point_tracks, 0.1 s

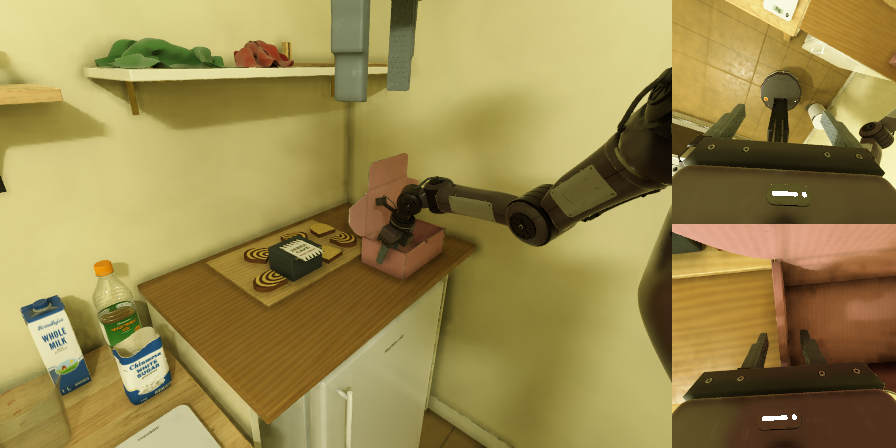R 149 96 1063, -24 77 59, 68 -30 67, 46. L 34 -115 284, 0 91 41, 41 -38 83, 110. Base. Camera 1472, 0 -91 -41
0: (398.8, 224.2, 0.992)
1: (378.3, 259.1, 1.041)
2: (391.2, 251.1, 1.085)
10: (387.6, -118.2, 0.234)
11: (399.0, 75.8, 0.338)
12: (347.4, 82.0, 0.230)
base: (0.000, 0.000, 0.000)

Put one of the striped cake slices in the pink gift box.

0: (399.0, 224.1, 0.992)
1: (382.5, 256.4, 1.055)
2: (387.5, 253.3, 1.072)
10: (387.7, -118.3, 0.234)
11: (399.0, 75.8, 0.338)
12: (347.4, 82.1, 0.230)
